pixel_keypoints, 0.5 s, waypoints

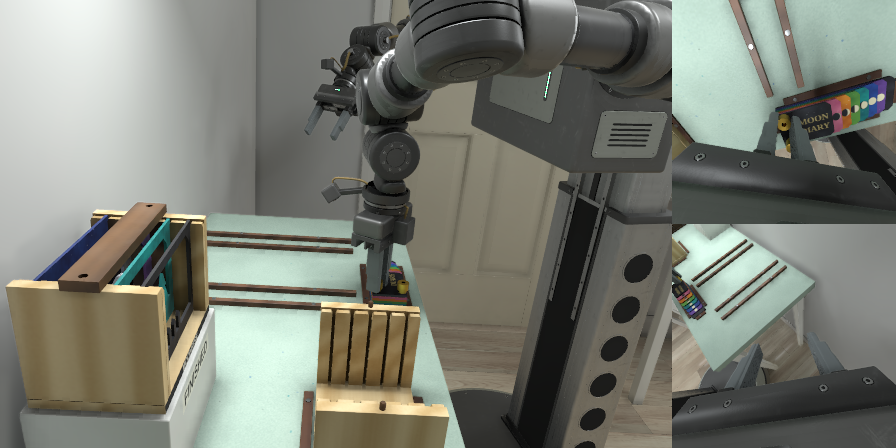R -34 -220 1276, -43 85 -30, -84 -25 48, 63. L 65 89 841, -6 93 37, 51 -29 81, 17. Camera 441, 6 -93 -37

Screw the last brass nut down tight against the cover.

R506302500 L547476501546578495534587506
